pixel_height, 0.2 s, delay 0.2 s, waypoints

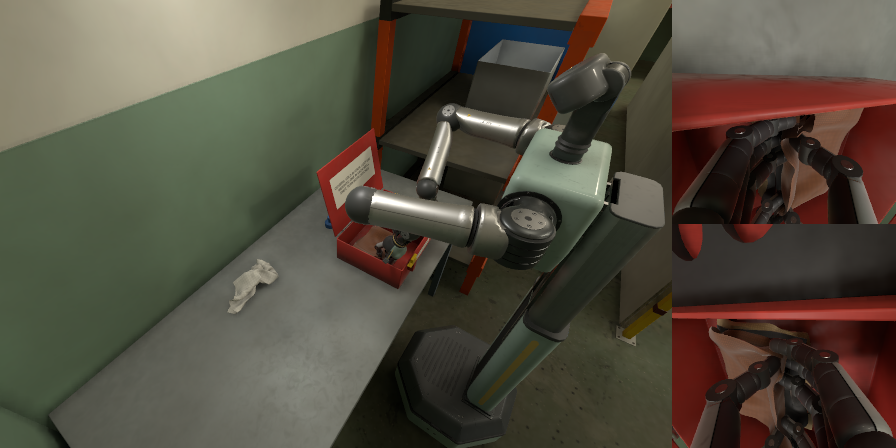R 259 961 925, -32 93 19, 76 38 -53, 2, tips 0 -13 143, 23 -6 143, 0 6 147, -23 -3 145. L 181 961 819, -28 93 25, -75 -37 54, 1, tips 0 15 144, 23 4 143, 0 -5 147, -23 3 145. Base. Camera 1016, -1 69 73, 100 1 0

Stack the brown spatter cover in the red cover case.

R398238055500500500514t500490502i500527504m500514500r500517501 L382257055500500500513t500508501i500481503m500485500r500482501 B500500500
